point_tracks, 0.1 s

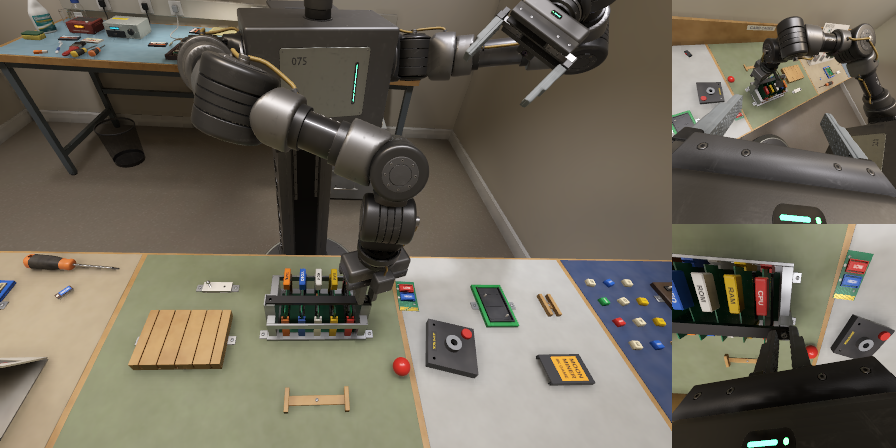R 59 138 602, -7 70 71, 94 -19 28, 16. L 265 -242 503, -70 71 4, -70 -70 15, 110. Base. Camera 639, 7 -70 -71
0: (375.5, 255.6, 0.517)
1: (356.7, 296.9, 0.597)
2: (373.8, 292.2, 0.607)
10: (553.3, 18.6, 0.498)
11: (468.3, 48.9, 0.513)
12: (530.9, 99.1, 0.493)
base: (0.000, 0.000, 0.000)

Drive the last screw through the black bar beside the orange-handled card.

0: (376.1, 251.5, 0.509)
1: (357.0, 294.0, 0.589)
2: (374.3, 289.1, 0.599)
10: (553.4, 18.7, 0.498)
11: (468.4, 48.9, 0.513)
12: (531.0, 99.1, 0.493)
